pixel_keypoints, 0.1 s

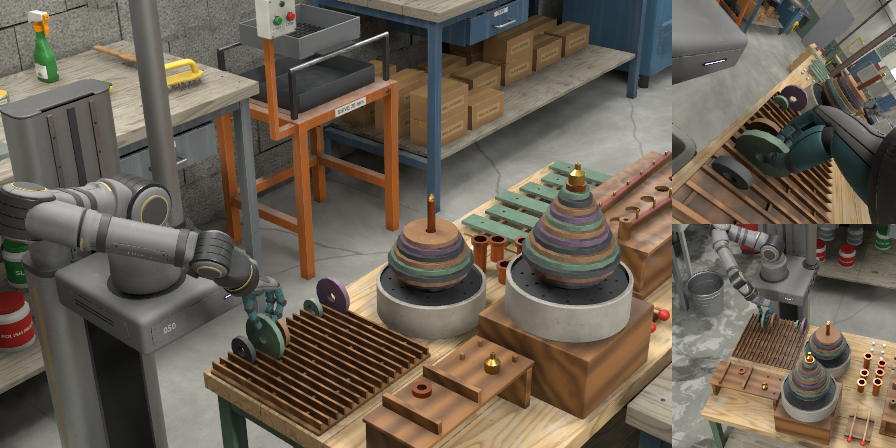R -128 171 1820, 4 88 47, 68 -37 63, 14, tips 13 25 105, 18 52 105, 3 53 105. Base. Camera 1089, -4 -88 -47

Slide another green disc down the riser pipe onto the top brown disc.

R422555500423647501433637499t500504500i500494500m500495500 B500500500
